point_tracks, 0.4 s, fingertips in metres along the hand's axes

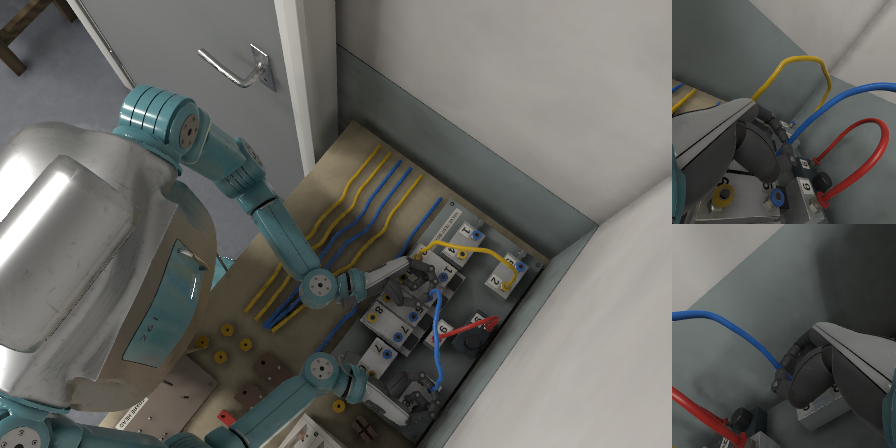R 187 304 1271, 91 -31 27, 38 89 -25, 0, tips 18 37 108, 18 54 110, 7 45 62. L 186 138 1315, 84 53 7, -51 83 -22, 0, tips 18 -39 108, 20 -55 109, 6 -45 63. Base. Camera 1406, -1 -26 -97
0: (377.9, 412.3, 1.238)
1: (433.5, 382.1, 1.273)
2: (438.0, 392.3, 1.268)
3 thumb: (0.018, 0.037, 0.108)
4 index: (0.018, 0.054, 0.110)
5 middle: (0.007, 0.045, 0.062)
10: (379.4, 261.7, 1.307)
11: (429.3, 299.3, 1.313)
12: (434.3, 290.4, 1.317)
13 thumb: (0.018, -0.039, 0.108)
14 index: (0.020, -0.055, 0.109)
15 middle: (0.006, -0.045, 0.063)
base: (0.000, 0.000, 0.000)

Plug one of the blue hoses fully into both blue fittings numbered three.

0: (376.8, 412.9, 1.246)
1: (431.9, 382.9, 1.282)
2: (436.4, 393.1, 1.277)
3 thumb: (0.023, 0.069, 0.082)
4 index: (0.026, 0.026, 0.082)
5 middle: (0.007, 0.045, 0.064)
10: (378.4, 262.0, 1.315)
11: (427.9, 299.4, 1.321)
12: (432.9, 290.5, 1.326)
13 thumb: (0.023, -0.069, 0.082)
14 index: (0.026, -0.027, 0.083)
